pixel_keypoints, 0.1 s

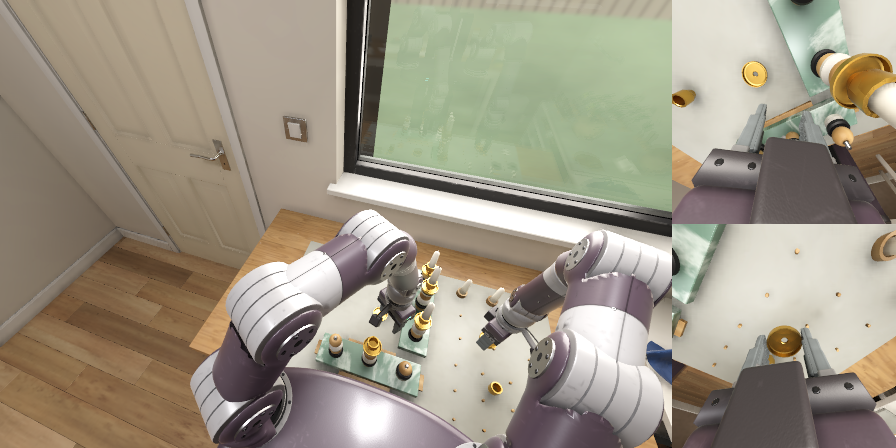R 437 328 782, 1 67 74, 86 -38 34, 47. L 160 282 802, -1 69 73, 53 62 -58, 49. Base. Camera 901, 0 -67 -74

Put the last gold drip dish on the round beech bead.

R656648472630681478645667471 L554598564557642558540613559 B500500500
